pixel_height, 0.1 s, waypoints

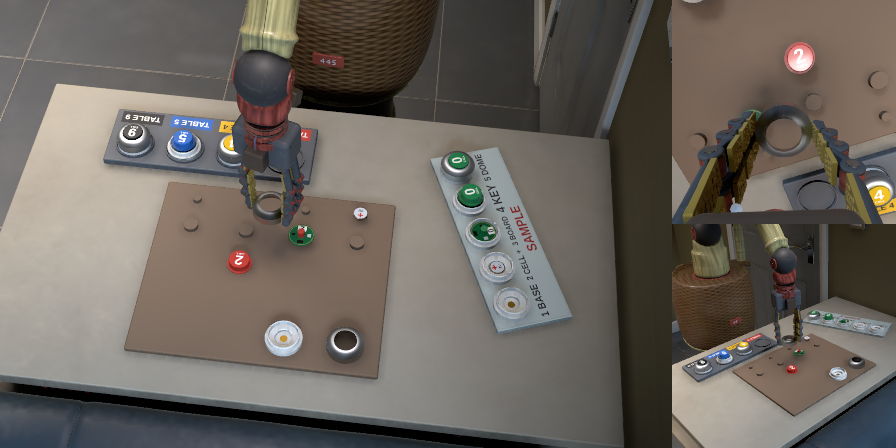R -74 1323 1020, 1 100 0, -91 1 40, 56. Base. Camera 1426, 2 80 59, 100 -2 0

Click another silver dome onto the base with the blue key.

R221154103501501501489 B501500500
